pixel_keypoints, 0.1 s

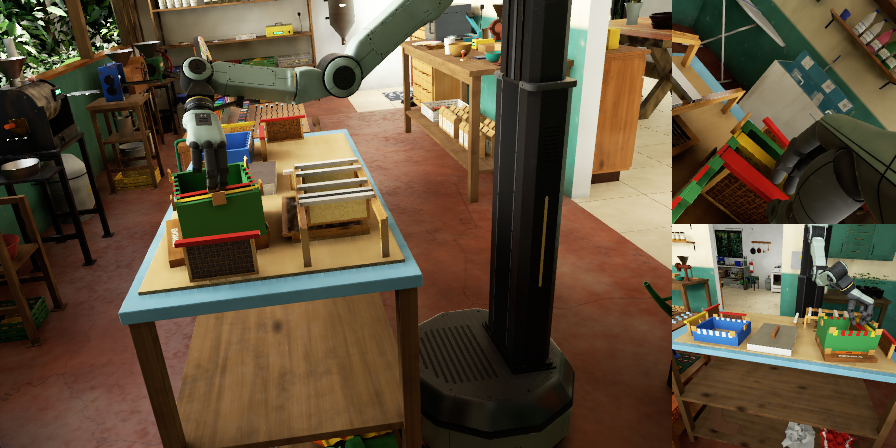R -269 -89 1210, -1 96 28, 30 27 -92, 17, tips 19 37 148, 31 72 150, 8 72 150, -14 52 67. Base. Camera 1403, -8 -91 -40

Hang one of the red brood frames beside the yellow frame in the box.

R376359500379437503380443497t500498500i500503500m500503500r500499502 B500500500
